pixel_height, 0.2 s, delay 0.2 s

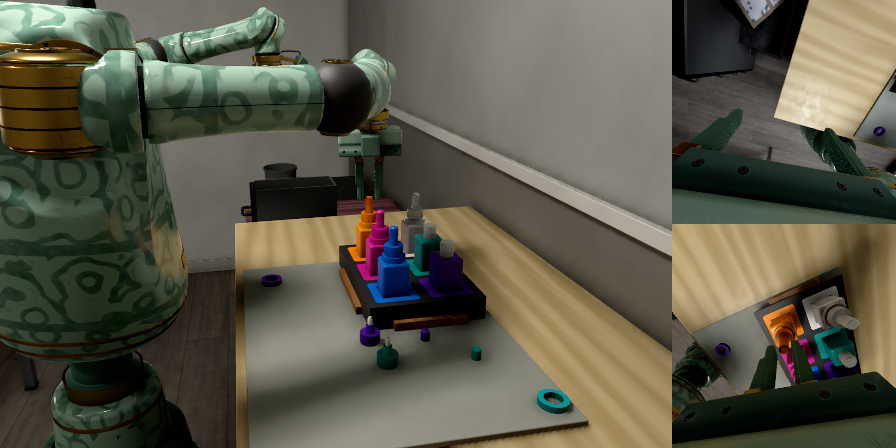R 56 280 981, 0 100 0, 100 0 0, 21. L -158 196 1328, 1 100 0, 24 0 -97, 110. Base. Camera 449, -1 33 94, 100 2 0

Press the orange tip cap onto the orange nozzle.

R368195162500500500479 L271120254 B500500500
